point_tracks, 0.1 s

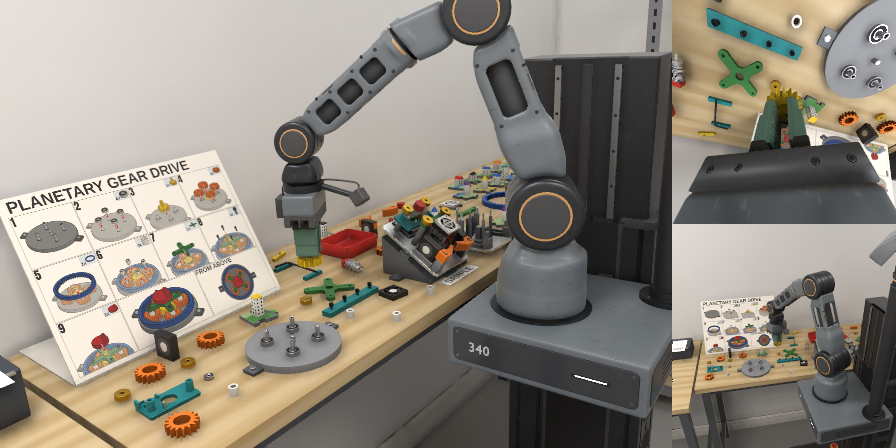R -47 40 1117, 7 95 30, -19 31 -93, 12. Base. Camera 482, -7 -95 -29
0: (302.0, 178.7, 1.081)
1: (309.7, 242.8, 1.133)
2: (305.5, 249.2, 1.102)
base: (0.000, 0.000, 0.000)

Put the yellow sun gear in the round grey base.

0: (293.4, 186.7, 1.031)
1: (301.3, 254.8, 1.076)
2: (298.6, 259.1, 1.058)
